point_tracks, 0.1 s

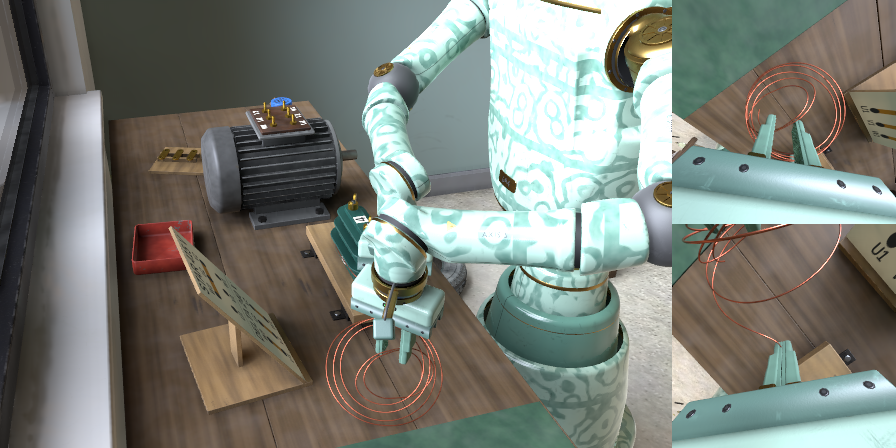R 88 137 1100, -3 96 28, -99 -7 14, 0. L 79 170 967, 0 76 65, -88 -31 37, 24. Base. Camera 716, 0 -87 -49
0: (395.8, 237.8, 1.067)
1: (398.3, 312.0, 1.099)
2: (385.5, 310.9, 1.102)
10: (397.3, 286.0, 0.889)
11: (378.2, 341.6, 0.975)
12: (407.5, 353.7, 0.959)
base: (0.000, 0.000, 0.000)

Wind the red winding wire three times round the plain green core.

0: (396.0, 238.2, 1.065)
1: (398.8, 312.7, 1.096)
2: (385.9, 311.7, 1.099)
10: (396.4, 285.4, 0.888)
11: (377.7, 340.9, 0.974)
12: (407.0, 352.9, 0.958)
